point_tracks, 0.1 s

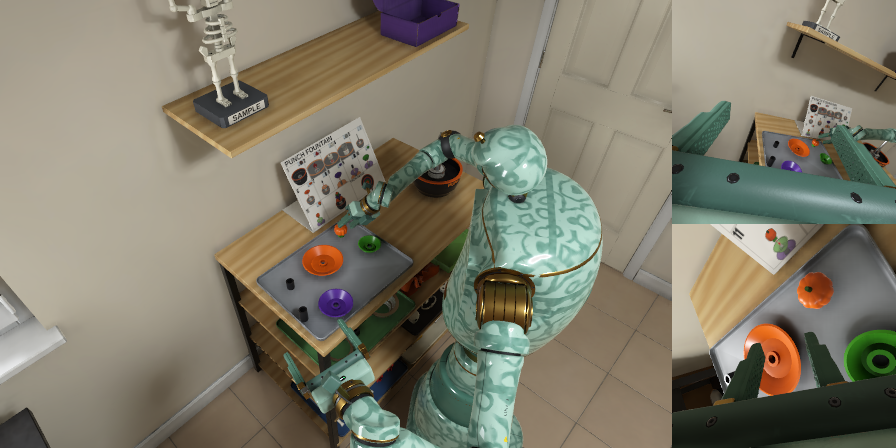R 38 2 1667, -56 48 67, 78 6 62, 44. L -38 229 901, -48 -54 69, 85 -49 21, 110. Base. Camera 1289, -4 -72 -70
0: (366.2, 206.6, 1.586)
1: (338.7, 223.0, 1.647)
2: (352.6, 224.0, 1.687)
10: (346.7, 390.8, 0.819)
11: (343.9, 323.8, 0.915)
12: (286.2, 360.3, 0.888)
base: (0.000, 0.000, 0.000)

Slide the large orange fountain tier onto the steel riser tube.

0: (356.7, 218.5, 1.579)
1: (329.5, 237.3, 1.631)
2: (340.0, 232.0, 1.680)
10: (346.7, 390.9, 0.819)
11: (343.9, 323.9, 0.915)
12: (286.2, 360.4, 0.888)
